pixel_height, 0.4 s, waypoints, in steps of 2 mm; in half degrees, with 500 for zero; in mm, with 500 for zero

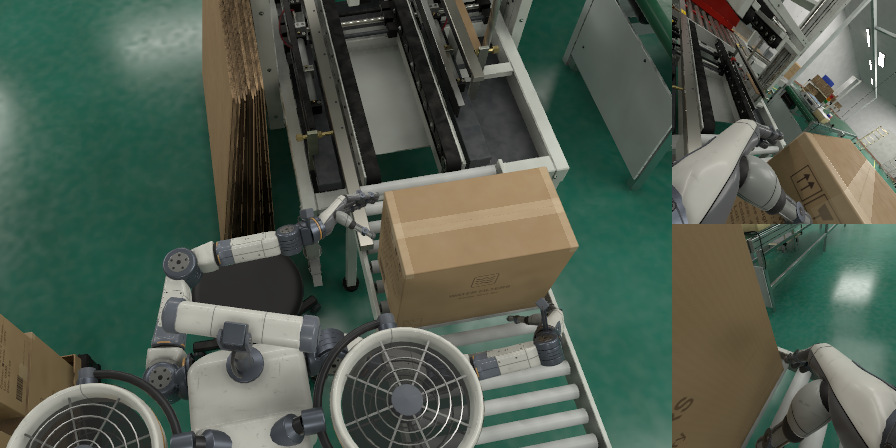R 494 1608 649, -38 75 54, 91 19 37, 96, tips 15 -13 123, 21 106 124, 4 106 125, -12 106 122, -28 105 102. L 77 1402 827, 98 18 -10, -10 -5 -99, 96, tips 15 12 123, 21 -105 124, 4 -106 125, -13 -107 122, -28 -104 102. Camera 2335, -1 87 50, 100 1 0

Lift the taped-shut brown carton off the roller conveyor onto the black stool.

R526316350490498499500t500500500i500500500m500500500r500499500l499500500 L374212467501500500500t500500500i500500500m500499500
